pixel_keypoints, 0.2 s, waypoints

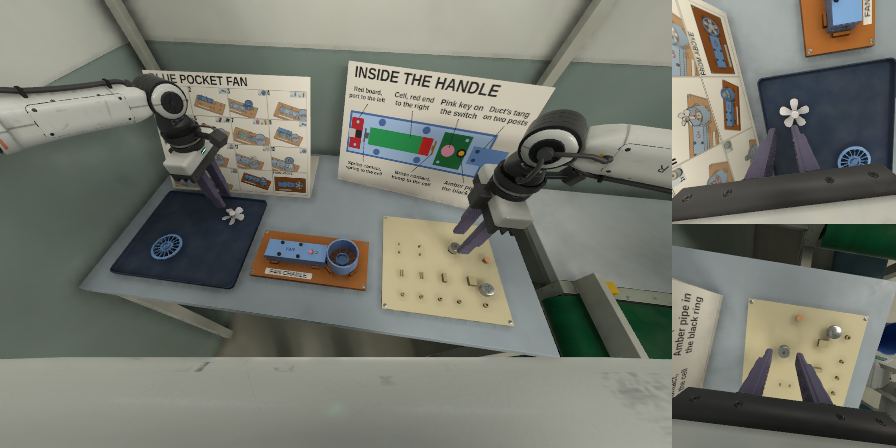R 291 35 514, 0 57 82, -14 81 -57, 42. L -304 -70 599, 0 58 82, -14 81 -57, 28. Base. Head 0 55. Camera 494, 0 -57 -82

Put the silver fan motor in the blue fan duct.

R650477525620509519625543520 L363405499382469499390449499 B500500500
